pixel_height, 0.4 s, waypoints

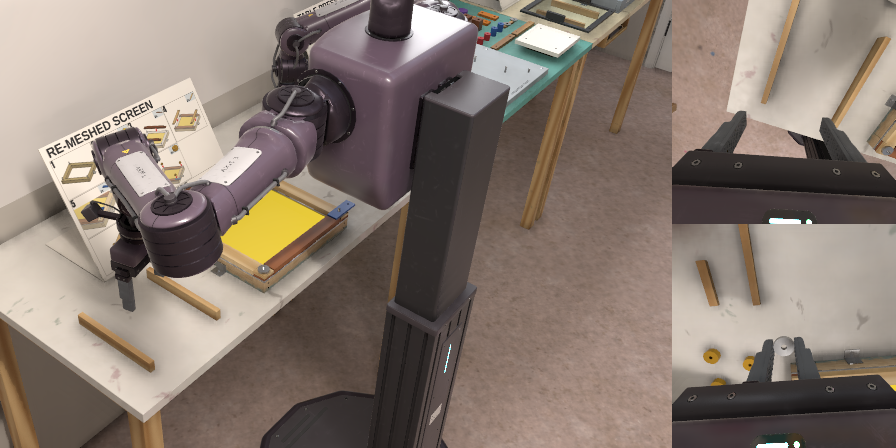R -48 1041 1676, 0 100 0, 81 0 -59, 24. L -277 965 1048, 0 100 0, 37 0 93, 90. Base. Camera 1131, 4 61 79, 100 -7 0

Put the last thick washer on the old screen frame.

R269163084500500500476 L144285166 B500500500
